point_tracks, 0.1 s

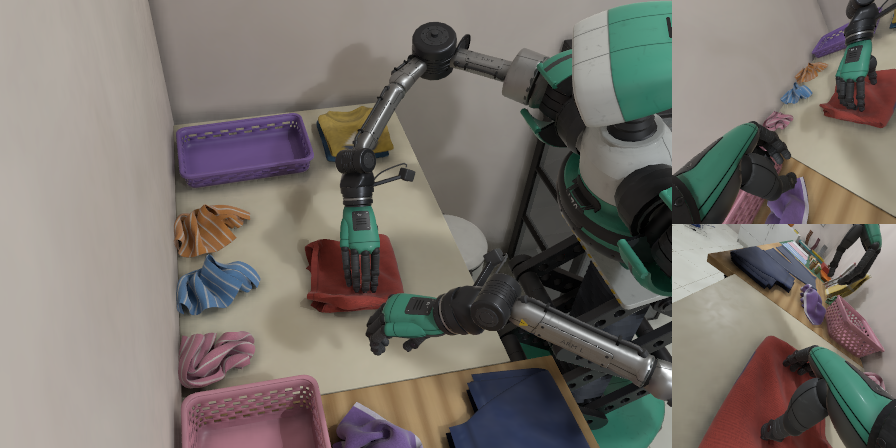R 64 90 1324, 1 74 67, 9 67 -74, 89, tips 15 -5 124, 21 99 126, 4 98 125, -13 99 122, -28 99 105. L 99 184 1031, -13 67 73, 90 38 -19, 20, tips 15 -30 125, 21 -64 125, 4 -65 125, -13 -65 122, -28 -67 109. Base. Camera 1772, 0 -72 -69
0: (367.8, 223.7, 1.243)
1: (363.3, 248.3, 1.364)
2: (369.7, 286.7, 1.284)
3: (0.015, -0.005, 0.124)
4: (0.021, 0.099, 0.126)
5: (0.004, 0.098, 0.125)
6: (-0.013, 0.099, 0.122)
7: (-0.028, 0.099, 0.105)
10: (413.5, 294.2, 0.943)
11: (408.8, 343.8, 1.027)
12: (385.7, 333.4, 1.035)
13: (0.015, -0.030, 0.125)
14: (0.021, -0.064, 0.125)
15: (0.004, -0.065, 0.125)
16: (-0.013, -0.065, 0.122)
17: (-0.028, -0.067, 0.109)
base: (0.000, 0.000, 0.000)

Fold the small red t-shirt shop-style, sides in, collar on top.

0: (367.7, 224.2, 1.244)
1: (363.1, 248.9, 1.365)
2: (369.6, 287.0, 1.285)
3: (0.015, -0.004, 0.124)
5: (0.004, 0.099, 0.125)
7: (-0.028, 0.099, 0.106)
10: (413.5, 294.2, 0.943)
11: (408.7, 343.8, 1.027)
12: (385.6, 333.4, 1.035)
13: (0.015, -0.029, 0.124)
17: (-0.028, -0.068, 0.109)
